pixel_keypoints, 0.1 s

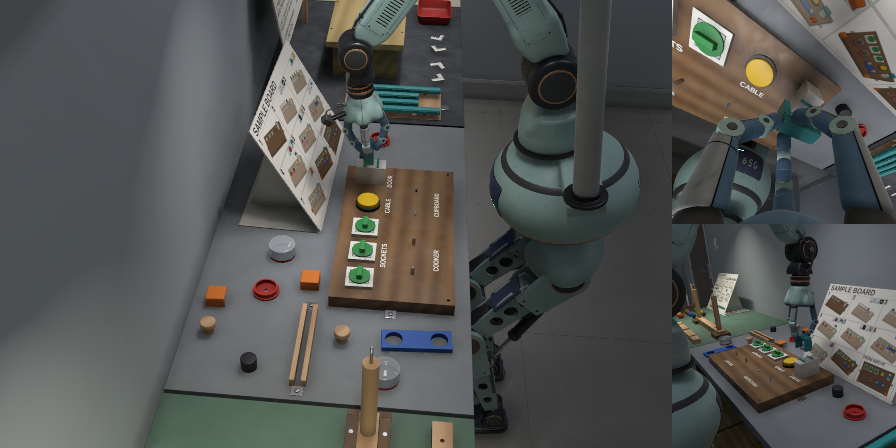R 74 -174 1885, 13 76 64, 4 -65 76, 18, tips 0 -11 145, 18 9 145, -17 9 145. Base. Camera 1982, 0 -77 -64

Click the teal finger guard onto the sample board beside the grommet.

R528321512534391514534382508t500511494i481491489m518493490 B500500500
